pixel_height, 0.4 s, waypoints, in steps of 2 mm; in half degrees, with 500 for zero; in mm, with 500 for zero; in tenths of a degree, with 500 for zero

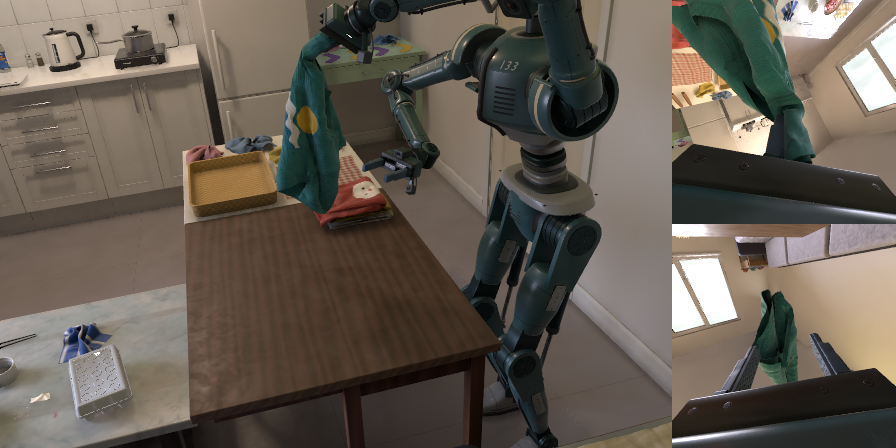R 56 638 1443, -72 -11 -68, 67 12 -73, 70. L -72 279 1325, -75 48 46, -66 -60 -45, 3. Base. Camera 1656, -4 48 88, 100 9 0

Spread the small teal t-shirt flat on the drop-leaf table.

R378174508487505497500 L312048689501496499499 B500500500
